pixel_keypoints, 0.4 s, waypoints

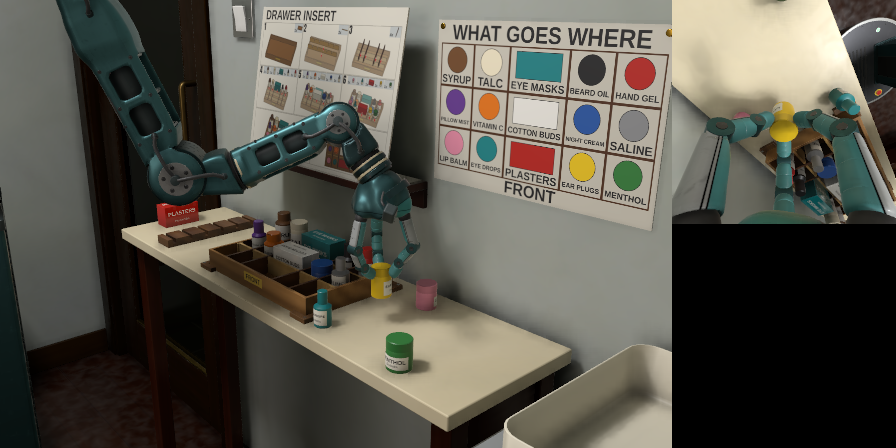R 74 71 1152, 2 95 31, -90 -11 41, 27, tips 0 -22 152, 18 11 152, -20 11 152. Base. Camera 1335, -1 -95 -31

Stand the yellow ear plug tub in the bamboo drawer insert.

R457426565467527566450523560t500510495i485492493m514492493 B500500500
